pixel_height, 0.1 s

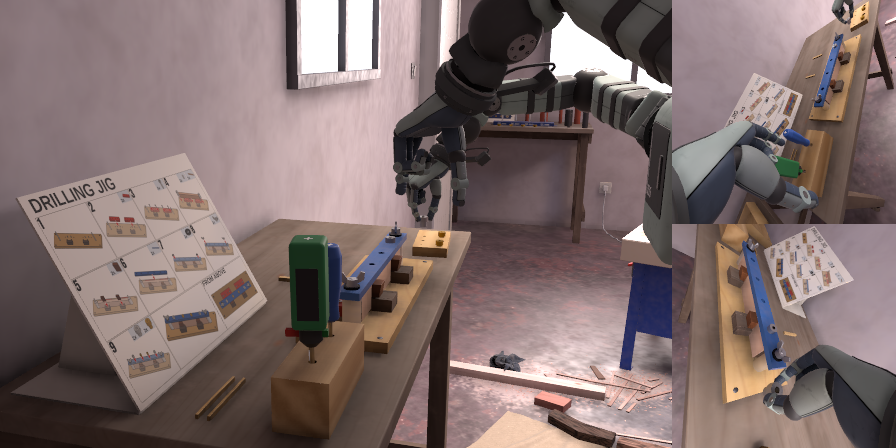R 179 320 1408, 1 100 0, -93 1 -36, 8, tips 13 23 104, 13 50 105, 6 38 53, -8 36 47. L 105 148 782, 0 100 0, 69 1 -72, 48, tips 13 2 105, 12 -80 106, 5 -36 62, -9 -34 55. Base. Camera 432, 0 23 97, 100 0 0

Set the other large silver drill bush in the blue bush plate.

R415217118500497500492t501512496i502487495m500500500r500500500 L428189284500500500499t500499500i500501500m500500500r500500500 B500500500
